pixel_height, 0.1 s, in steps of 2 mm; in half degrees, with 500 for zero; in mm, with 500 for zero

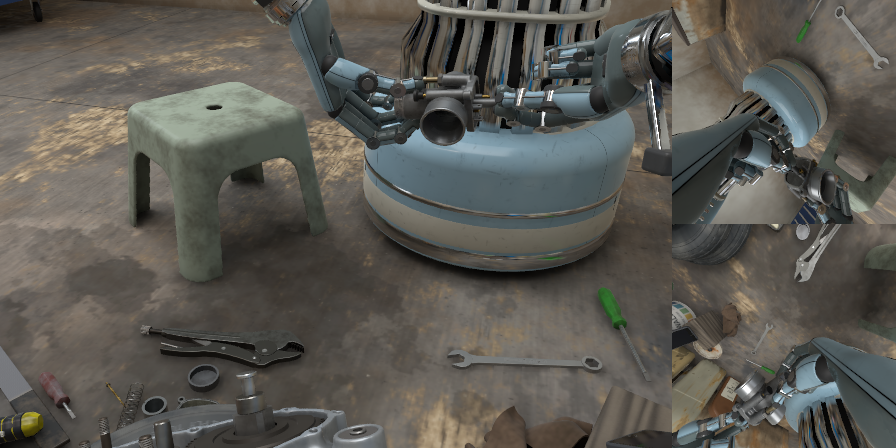R 85 221 648, 98 -1 -18, 4 98 17, 27, tips 18 71 127, 25 115 127, 7 114 126, -11 107 122, -28 110 106. L 185 208 602, -91 16 39, -42 -44 -79, 0, tips 16 -87 124, 26 -92 127, 7 -91 127, -10 -64 58, -22 -63 51. Camera 581, 0 52 86, 100 0 0

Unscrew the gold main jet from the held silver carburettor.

R409097180499501499485t499514496i498482496m500489497r500501500l500500500 L508102185503500499506t500511502i500489500m500489500r500502508l502502507
